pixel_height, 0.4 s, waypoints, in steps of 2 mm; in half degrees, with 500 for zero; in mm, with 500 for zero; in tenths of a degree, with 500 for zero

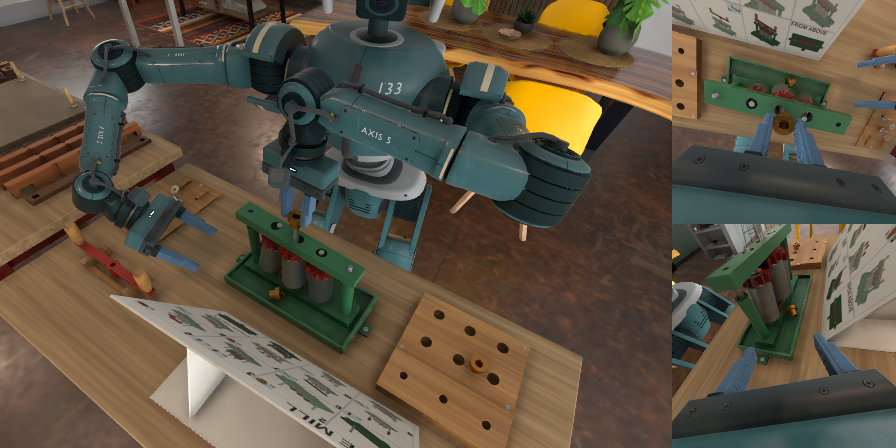R -240 559 467, 84 53 -12, -15 1 -99, 80. L -47 435 443, -10 99 -4, -86 -7 51, 29. Base. Camera 1475, 3 72 70, 100 -5 0

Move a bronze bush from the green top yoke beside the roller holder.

R200246458 L295208525500500500497 B500500500
